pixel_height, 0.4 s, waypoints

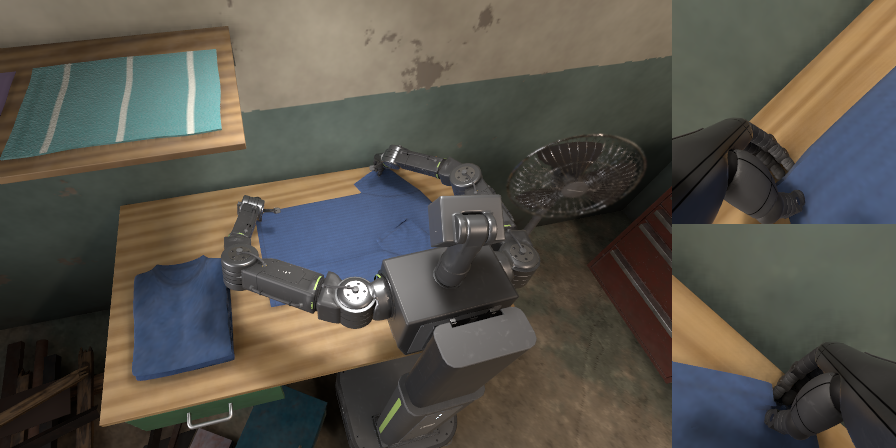R 193 1188 1096, 0 100 0, -23 0 97, 12, tips 13 27 105, 18 49 105, 3 52 105, -10 53 102, -23 56 92. L -254 1189 873, 0 100 0, 22 1 -98, 20, tips 12 -22 104, 18 -55 105, 3 -54 105, -10 -54 102, -23 -54 91. Base. Camera 1202, 2 82 58, 100 -2 0

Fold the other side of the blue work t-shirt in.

R378172011501500499488t500509499i500490500m500492500r500492500l500491500 L259216010500500500488t500494500i500508500m500507500r500508500l500508500 B500500500
